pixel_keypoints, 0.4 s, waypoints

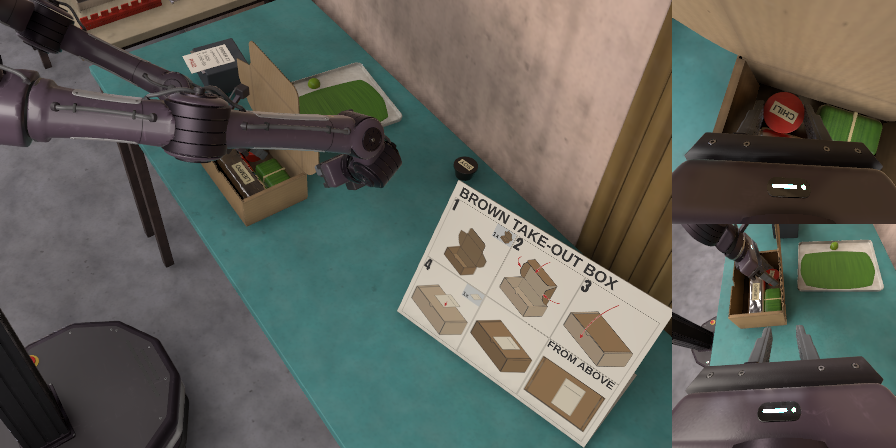R -12 -115 1478, -40 -6 92, 85 -41 34, 34. L -193 -179 1741, 39 24 89, 70 55 -45, 55. Base. Camera 1254, 0 -64 -77

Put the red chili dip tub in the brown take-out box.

R519410500482420500505404500 L390359502429400500404371504 B500500500
